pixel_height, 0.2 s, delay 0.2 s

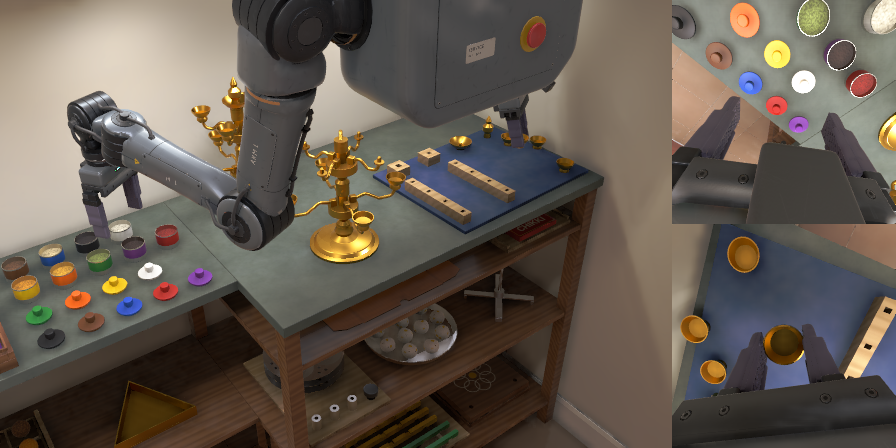R 411 799 1539, 24 97 -10, -40 0 -92, 40. L -435 728 1134, 0 100 0, 36 0 93, 94. Base. Camera 898, -2 56 83, 100 3 0

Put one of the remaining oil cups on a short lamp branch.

R486130142497502501490 L118215170 B500500500
